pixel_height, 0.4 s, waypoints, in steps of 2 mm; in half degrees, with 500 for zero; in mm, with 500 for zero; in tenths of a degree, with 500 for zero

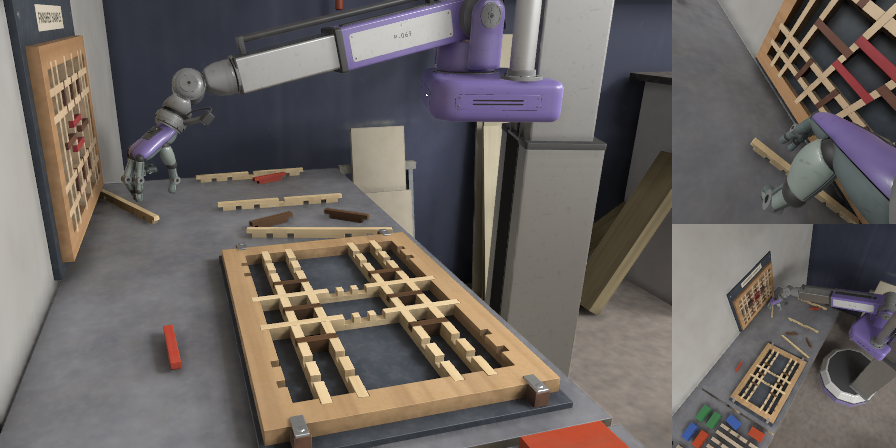R -377 345 1152, 0 100 0, -70 0 -71, 62, tips 15 8 122, 23 87 123, 6 83 123, -8 31 78, -18 32 70. Base. Camera 1202, 0 34 94, 100 0 0

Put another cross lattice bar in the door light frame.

R146190426500499500476t500511500i500484500m500487500r500500499l500500501 B500500500
